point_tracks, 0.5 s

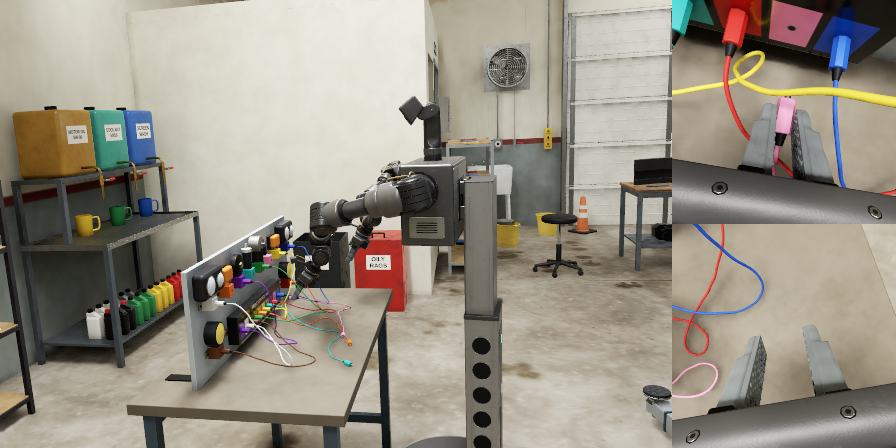R 60 152 2575, -42 85 31, 32 -18 93, 33. L -166 291 2381, -52 81 26, 21 -18 96, 14. Base. Camera 1584, -5 -98 -17
0: (360.7, 234.6, 2.537)
1: (346.9, 259.2, 2.551)
2: (350.5, 256.3, 2.599)
10: (309.1, 271.6, 2.349)
11: (295.1, 293.8, 2.397)
12: (292.8, 296.3, 2.364)
base: (0.000, 0.000, 0.000)

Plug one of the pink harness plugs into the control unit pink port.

0: (360.8, 234.5, 2.537)
1: (347.0, 259.1, 2.550)
2: (350.6, 256.3, 2.599)
10: (298.9, 272.6, 2.351)
11: (284.6, 294.8, 2.396)
12: (282.6, 296.9, 2.370)
